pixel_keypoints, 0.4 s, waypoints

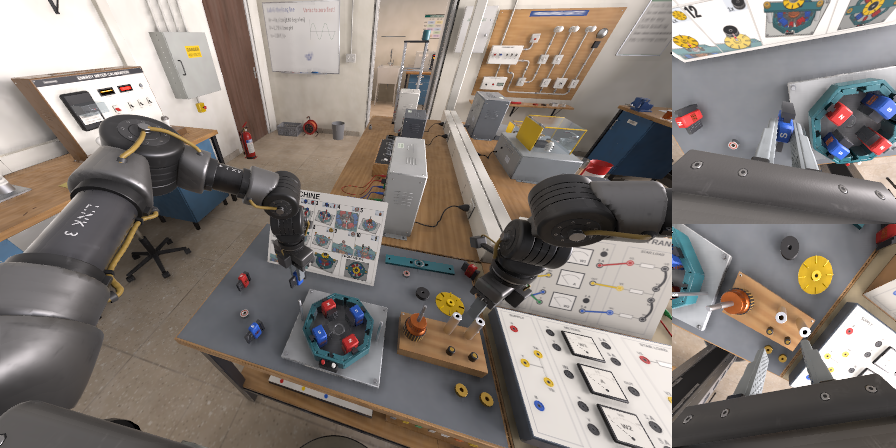R 333 191 514, 0 76 65, 87 -32 38, 46. L -116 149 674, 0 76 65, 79 39 -46, 18. Base. Camera 691, 0 -76 -65

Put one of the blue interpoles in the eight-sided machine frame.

R669575499635631502651614497 L485551415487597428485589424 B500500500
